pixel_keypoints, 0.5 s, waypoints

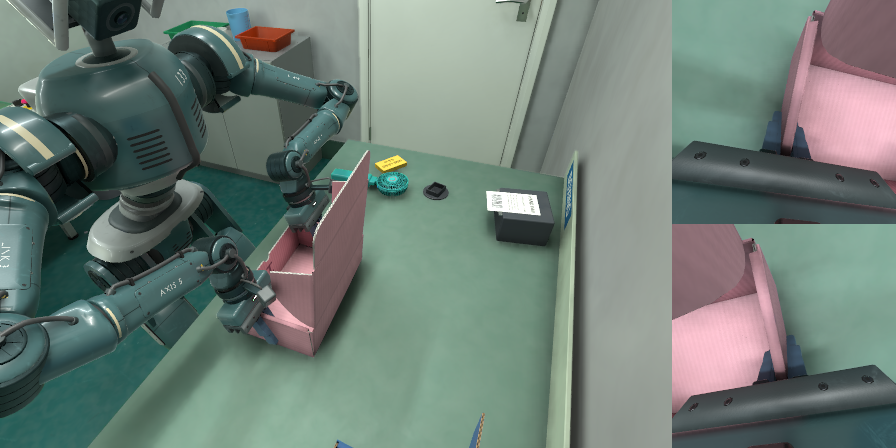R -120 212 750, 39 77 50, -38 63 -67, 9. L -27 39 920, 38 77 51, -40 64 -66, 9. Base. Camera 676, -6 -75 -66

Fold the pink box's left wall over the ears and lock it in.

R406602511440658508433673513 L464471497489535497498505511 B500500500
